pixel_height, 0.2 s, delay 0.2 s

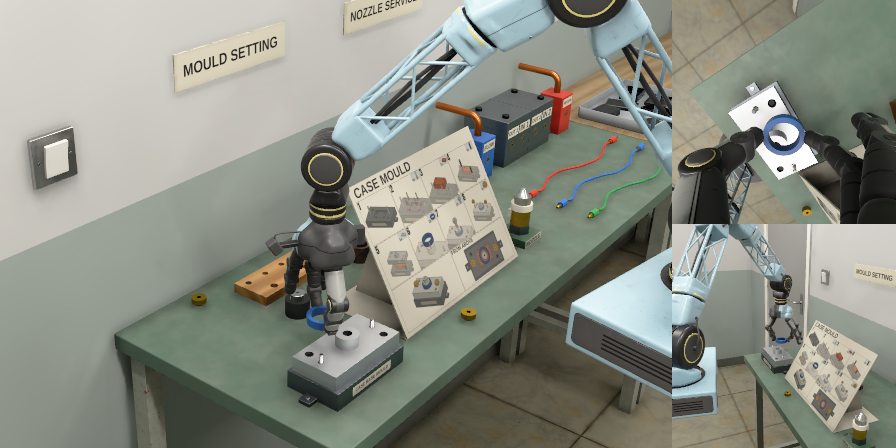R 0 890 1440, -2 100 0, -33 -1 94, 52, tips 0 -39 176, 30 96 176, 0 36 178, -30 95 176. Base. Camera 1023, 1 45 89, 100 -2 0

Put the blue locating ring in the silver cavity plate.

R347317115500503499485t500511498i500499500m500484497r500500499 B500500500
